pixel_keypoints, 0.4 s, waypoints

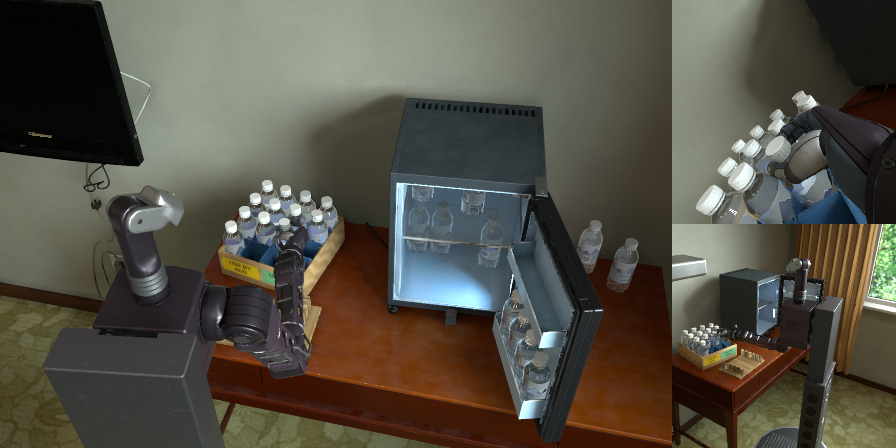R -144 4 1914, -56 -41 72, 82 -40 41, 27, tips 12 19 104, 20 60 105, 5 58 105, -9 36 47, -18 35 43. Base. Camera 1425, -3 -75 -66

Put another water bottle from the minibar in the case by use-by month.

R471528500439507498457493501t500492500i500506500m500511500r500498505l501499504 B500500500
